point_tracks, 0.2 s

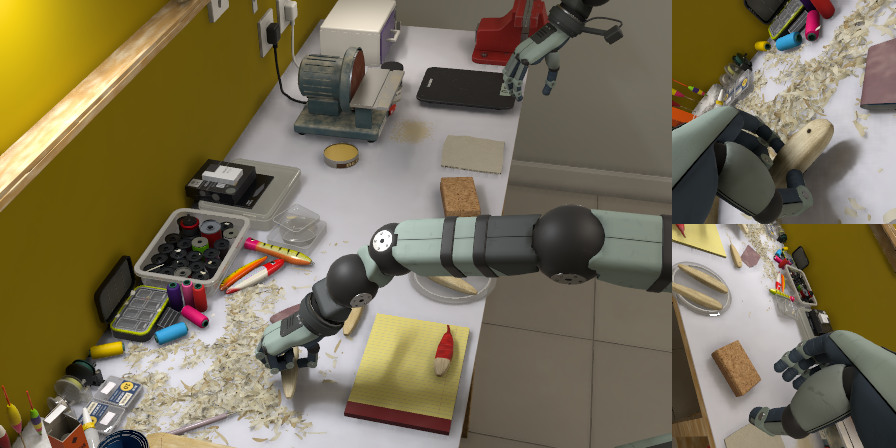R 343 -232 1461, 3 80 60, -97 17 -19, 40, tips 13 13 105, 17 65 106, 3 65 105, -10 65 102. L -68 211 1217, 3 80 60, 100 -2 -3, 11, tips 15 -22 90, 14 -55 91, 5 -37 57, -8 -34 51. Camera 920, -3 -80 -60
0: (539.6, 26.0, 1.389)
1: (547.0, 88.1, 1.467)
2: (515.6, 93.0, 1.456)
3: (0.013, 0.013, 0.105)
4: (0.017, 0.065, 0.106)
5: (0.003, 0.065, 0.105)
6: (-0.010, 0.065, 0.102)
10: (282.1, 306.4, 1.145)
11: (298.7, 367.4, 1.217)
12: (277.4, 367.8, 1.217)
13: (0.015, -0.022, 0.090)
14: (0.014, -0.055, 0.091)
15: (0.005, -0.037, 0.057)
16: (-0.008, -0.034, 0.051)

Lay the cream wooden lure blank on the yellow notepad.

0: (539.9, 25.9, 1.389)
1: (547.4, 88.0, 1.467)
2: (515.7, 93.0, 1.455)
4: (0.017, 0.066, 0.106)
5: (0.003, 0.066, 0.105)
10: (289.8, 295.7, 1.138)
11: (302.6, 358.3, 1.208)
12: (289.0, 357.7, 1.210)
13: (0.015, -0.029, 0.088)
14: (0.016, -0.048, 0.088)
15: (0.005, -0.037, 0.055)
16: (-0.008, -0.034, 0.050)
